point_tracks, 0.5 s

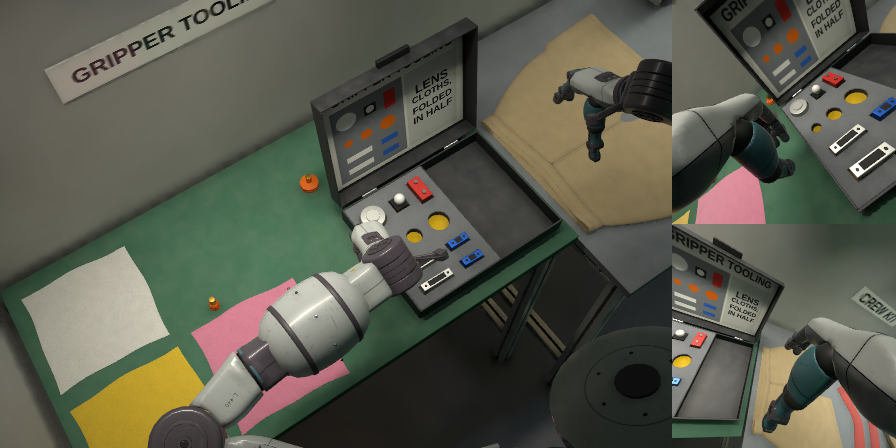R 464 -192 1422, 4 49 87, -27 -83 48, 119, tips 21 -14 152, 30 130 154, 6 130 155. L 80 83 1534, 4 49 87, 39 79 -47, 34, tips 21 -31 153, 30 -85 155, 6 -85 155. Base. Camera 1490, -4 -49 -87
0: (594.1, 81.4, 1.318)
1: (593.6, 151.2, 1.389)
2: (562.5, 95.4, 1.456)
3: (0.021, -0.014, 0.152)
4: (0.030, 0.130, 0.154)
5: (0.006, 0.130, 0.155)
10: (374.1, 235.4, 1.429)
11: (379.2, 274.1, 1.521)
12: (368.2, 252.7, 1.546)
13: (0.021, -0.031, 0.153)
14: (0.030, -0.085, 0.155)
15: (0.006, -0.085, 0.155)
base: (0.000, 0.000, 0.000)

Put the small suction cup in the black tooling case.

0: (594.1, 81.0, 1.317)
1: (593.6, 150.9, 1.388)
2: (562.5, 95.0, 1.455)
10: (320.9, 241.6, 1.425)
11: (328.4, 280.5, 1.517)
12: (320.0, 258.3, 1.543)
